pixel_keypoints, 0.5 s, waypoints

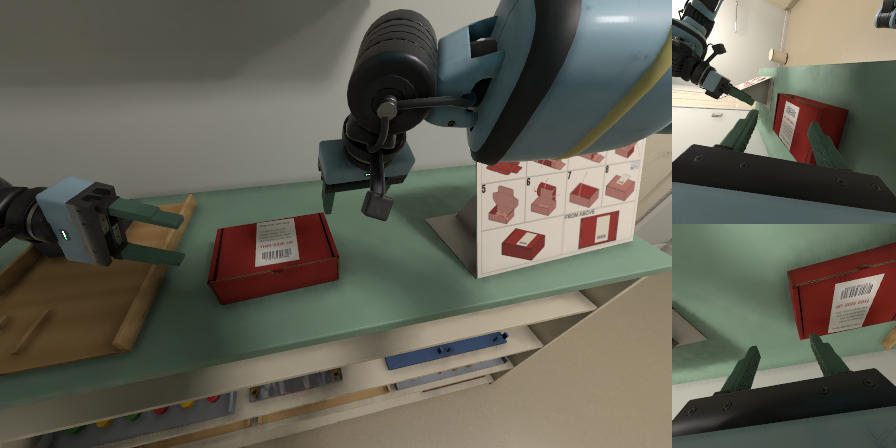R 25 -36 383, -11 43 90, -97 16 -20, 70. L -234 24 330, 93 25 28, -37 72 59, 70. Base. Camera 380, 0 -76 -65

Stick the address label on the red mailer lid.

done
